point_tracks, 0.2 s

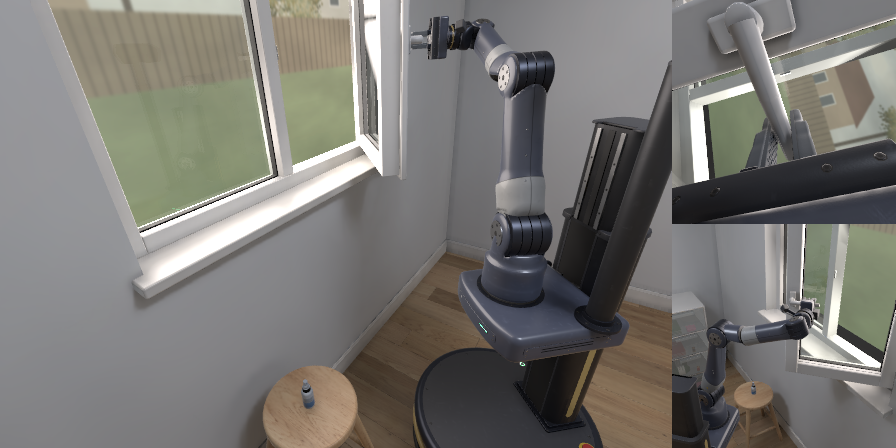R 213 -555 1006, -100 8 2, -8 -89 -46, 17. Camera 1395, -8 -89 -45
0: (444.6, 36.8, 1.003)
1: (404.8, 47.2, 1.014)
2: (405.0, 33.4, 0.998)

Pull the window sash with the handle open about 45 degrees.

0: (445.1, 37.1, 1.003)
1: (405.4, 44.6, 1.010)
2: (405.5, 37.0, 1.001)
